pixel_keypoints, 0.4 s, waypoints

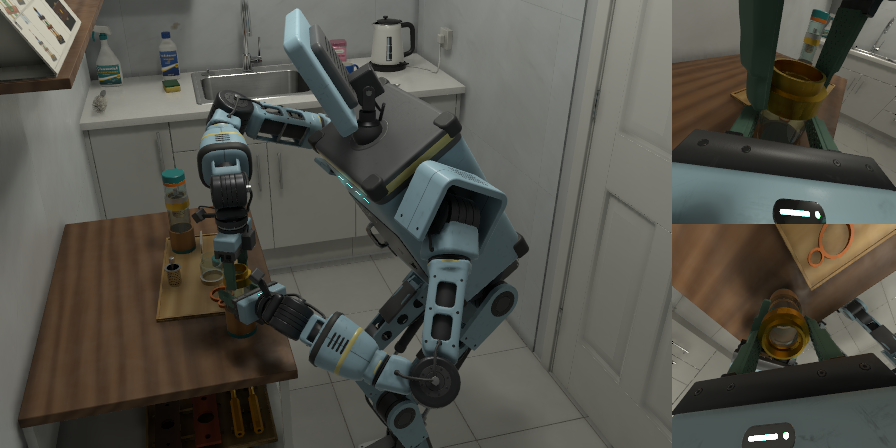R -218 114 1467, 1 88 47, 22 -47 86, 63. L -225 148 1494, -65 -20 73, 75 -32 58, 58. Base. Camera 939, -2 -88 -47

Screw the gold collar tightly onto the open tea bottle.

R396504500392587504410564494 L430622501412591500387607504 B500500500
